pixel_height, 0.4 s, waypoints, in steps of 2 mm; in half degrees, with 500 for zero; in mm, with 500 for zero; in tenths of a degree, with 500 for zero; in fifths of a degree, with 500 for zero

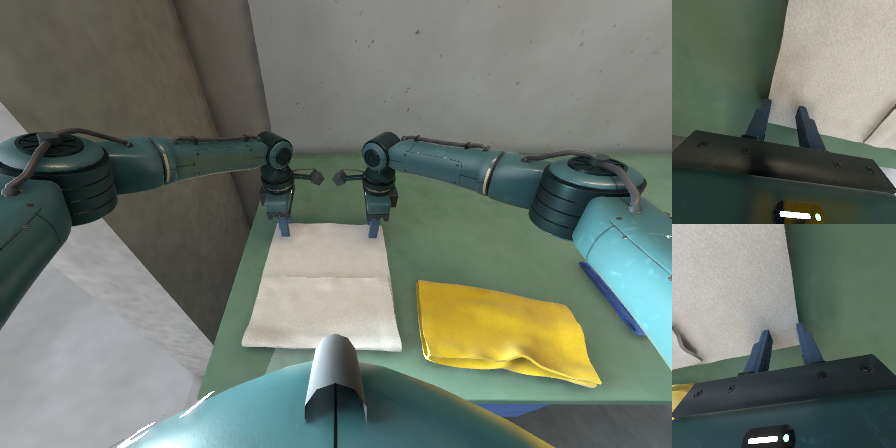R 90 468 457, 0 100 0, 1 0 100, 35. L -124 470 463, 0 100 0, -1 0 -100, 35. Base. Head 0 45. Camera 1290, 0 71 71, 100 0 0

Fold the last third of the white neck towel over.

R371227409500500500500 L286226408500500500500 E500500
